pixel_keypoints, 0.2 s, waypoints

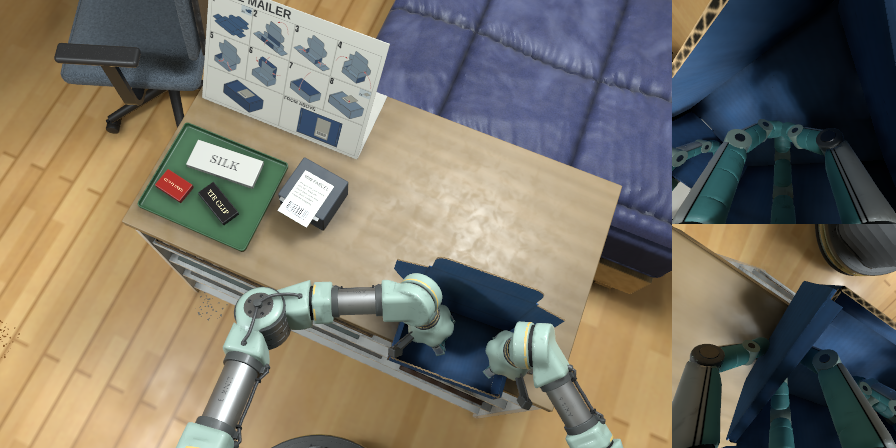R 335 287 1262, -3 32 95, -94 -34 9, 10, tips 0 -26 144, 5 -4 143, -4 -4 144. L 219 246 1288, 32 46 83, -88 -19 44, 0, tips 0 3 145, 5 -5 146, -5 -5 146. Base. Camera 2052, 0 -34 -94

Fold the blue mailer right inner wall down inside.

R677694499670710499649698500t500521491i468489474m532489471 L591644505587666511613676499t500476484i468520471m532520471 B500500500
